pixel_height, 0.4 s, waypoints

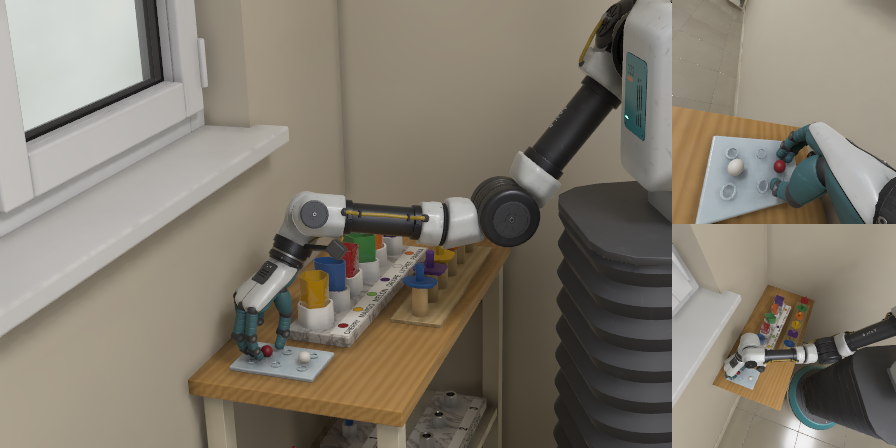R -146 784 1590, 0 100 0, -80 0 -60, 30, tips 15 24 124, 23 69 126, 6 69 125, -10 40 66, -21 39 60. Base. Camera 809, -2 34 94, 100 5 0

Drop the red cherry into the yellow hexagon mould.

R266345026499499500485t500506500i500489500m500492500r500500500l500500500 B500500500
